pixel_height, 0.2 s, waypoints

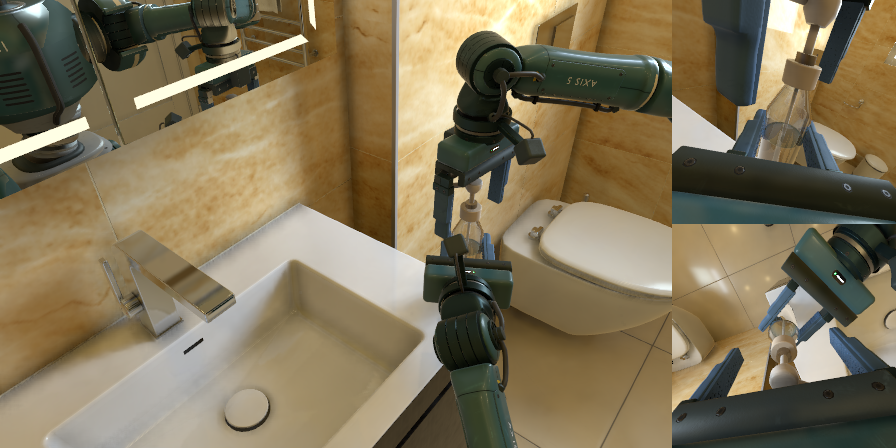R 161 426 589, -1 100 1, -76 0 -65, 108. L 163 489 598, 20 8 98, 98 -1 -20, 44. Camera 583, -4 60 80, 100 6 0

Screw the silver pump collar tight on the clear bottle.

R470210157500449500460 L466240094500500500490
